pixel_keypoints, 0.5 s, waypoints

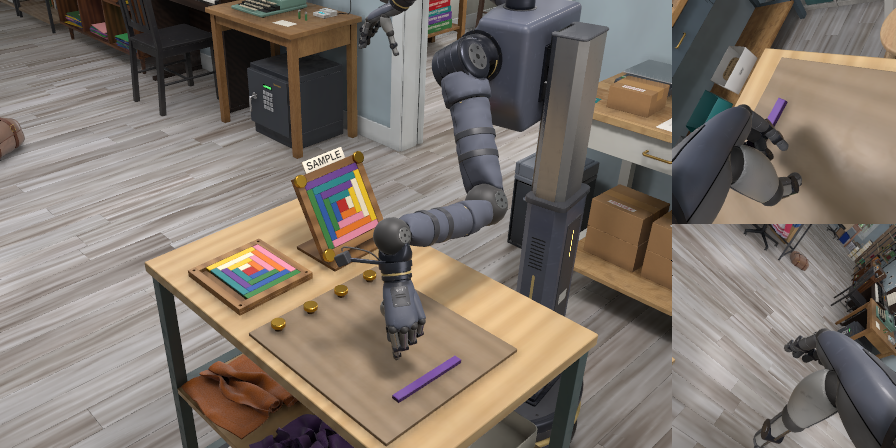R 119 -491 2021, 2 86 51, -76 -32 57, 96, tips 15 -12 123, 21 106 124, 4 106 125, -13 107 122, -28 104 102. L 115 241 1443, 2 79 62, -16 -61 78, 18, tips 15 -23 124, 15 -70 126, 7 -43 74, -10 -40 66, -21 -39 59. Base. Camera 992, -2 -86 -51

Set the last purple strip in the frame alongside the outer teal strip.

R542171500 L598619472586685464604703464t499499500i500500500m500500500r500500500l501500499 B500500500
